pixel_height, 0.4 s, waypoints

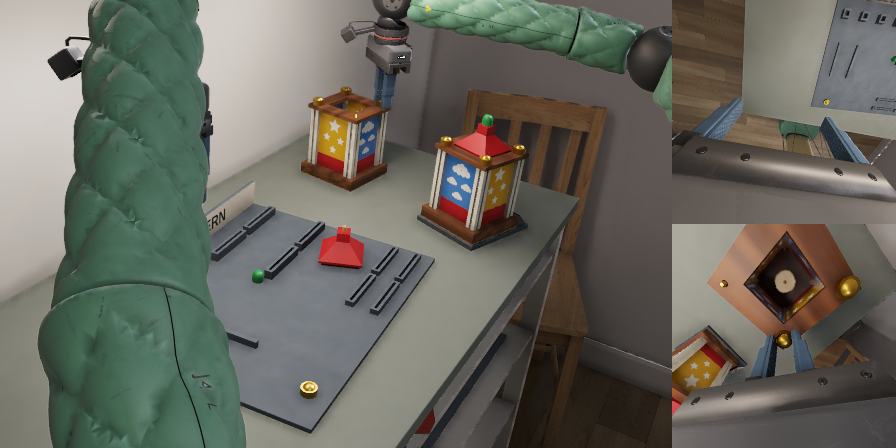R 141 545 1519, 0 100 0, -38 0 93, 22. L -144 369 665, 0 100 0, 52 0 85, 110. Base. Camera 709, 4 48 87, 100 -8 0

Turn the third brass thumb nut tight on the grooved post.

R382100161500522500490 L153211340 B500500500
